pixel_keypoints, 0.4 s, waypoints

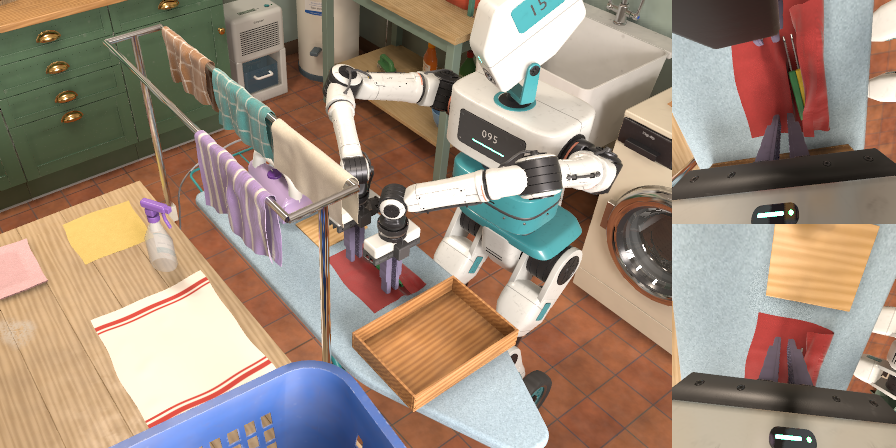R 45 74 1743, 1 75 66, 79 -41 45, 13. L 129 146 1661, 2 75 66, 82 -39 42, 13. Base. Camera 2102, -1 -76 -66

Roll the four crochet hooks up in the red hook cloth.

R509492491503552491515541493 L546539491551589492538600490 B500500500
